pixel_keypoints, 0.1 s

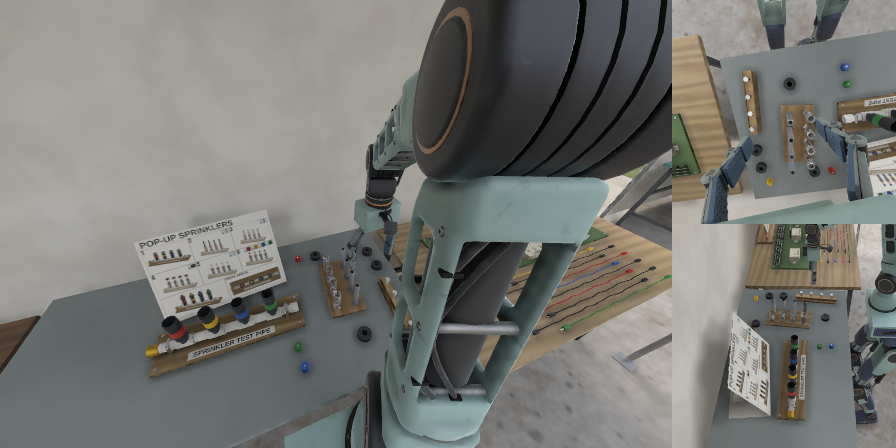R 98 90 634, 0 78 62, -90 28 -35, 105. Base. Camera 754, 0 -78 -62

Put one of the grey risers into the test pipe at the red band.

R532505545540542537516562543
